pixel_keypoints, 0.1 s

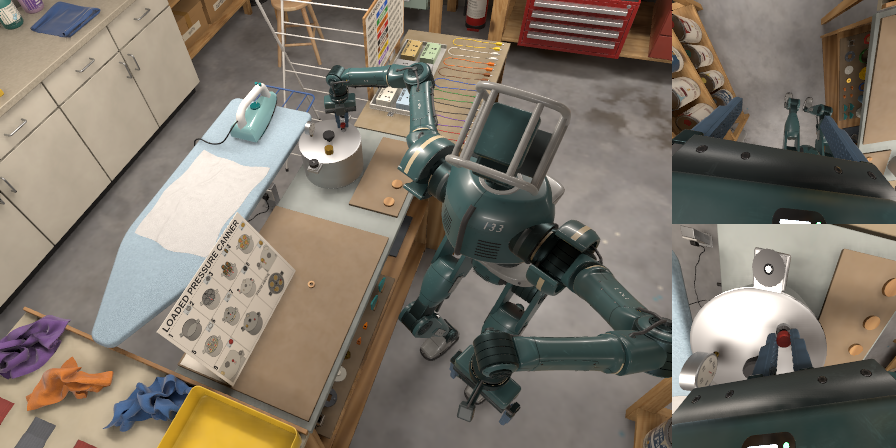R 26 -374 1826, 11 60 79, 99 -7 -9, 19. L 279 332 954, 11 59 80, -65 -57 51, 110. Base. Camera 1409, -11 -60 -79

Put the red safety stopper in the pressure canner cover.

R502314504503352503510352504 L650721500 B500500500
